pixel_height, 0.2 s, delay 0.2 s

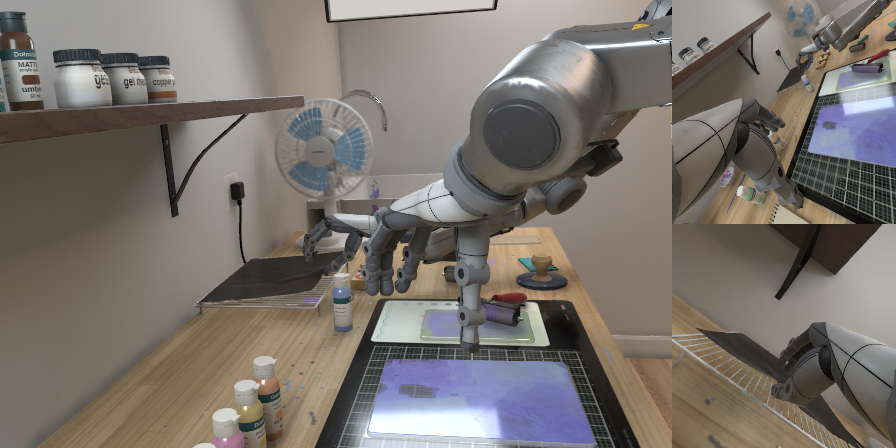R -57 338 1187, -62 79 4, -78 -62 6, 25, tips 15 30 134, 25 71 135, 6 71 135, -11 72 132. L 79 203 542, -9 99 14, 50 17 -85, 104, tips 9 10 133, 25 -110 136, 7 -112 136, -11 -113 131. Camera 406, -1 21 98, 100 7 0

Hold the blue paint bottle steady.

R334252090500500500499t500500500i500500501m500500500r500500500 L431305203500500500499t500500500i500498499m500500500r500500500
